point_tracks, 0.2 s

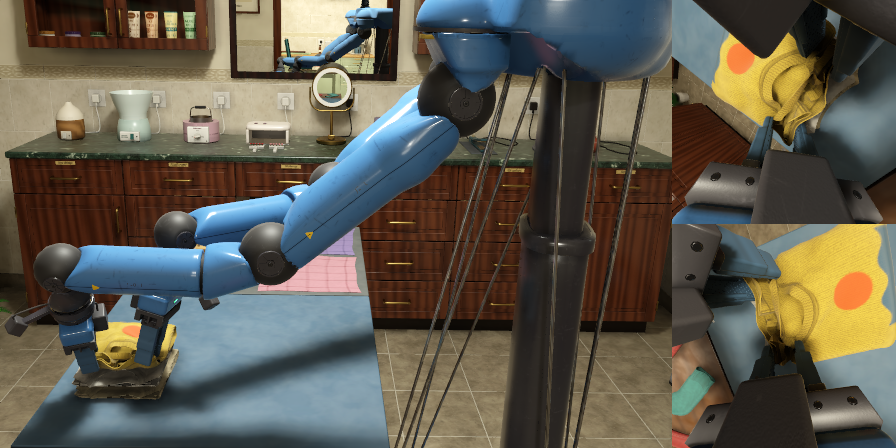R -329 226 1172, -27 94 20, 9 -19 98, 31. L -431 232 1167, -5 74 67, 30 65 -70, 31. Base. Camera 644, 2 -95 -30
0: (162.4, 288.7, 1.148)
1: (141.8, 357.3, 1.147)
2: (152.5, 346.4, 1.197)
10: (73.6, 311.2, 1.087)
11: (88.6, 367.8, 1.149)
12: (87.4, 344.5, 1.185)
base: (0.000, 0.000, 0.000)

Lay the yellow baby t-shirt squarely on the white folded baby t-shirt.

0: (161.7, 289.6, 1.143)
1: (141.0, 358.6, 1.141)
2: (151.8, 347.9, 1.191)
10: (71.8, 313.4, 1.080)
11: (87.0, 370.2, 1.142)
12: (85.9, 346.7, 1.178)
